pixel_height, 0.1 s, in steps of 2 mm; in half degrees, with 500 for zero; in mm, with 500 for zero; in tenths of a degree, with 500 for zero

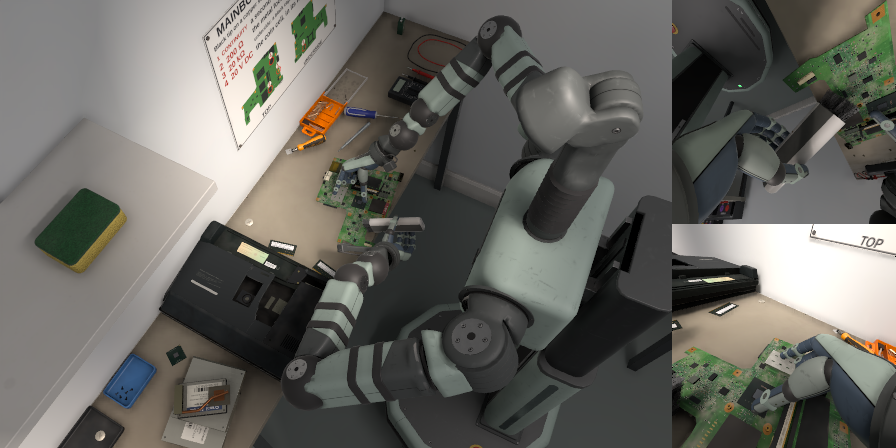R -9 1204 756, -20 81 -55, -94 0 34, 46, tips 13 -2 106, 16 77 107, 5 38 53, -9 36 47. L 107 1167 638, 27 8 96, -37 -91 18, 38, tips 12 -12 105, 18 -62 105, 4 -63 105, -10 -63 103. Base. Camera 1971, -3 87 49, 100 4 0

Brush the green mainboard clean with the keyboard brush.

R349194380500500498486t500515502i498489501m500500500r500500500 L401222411500500500484t504468491i499516497m500509498r500504499 B500500500
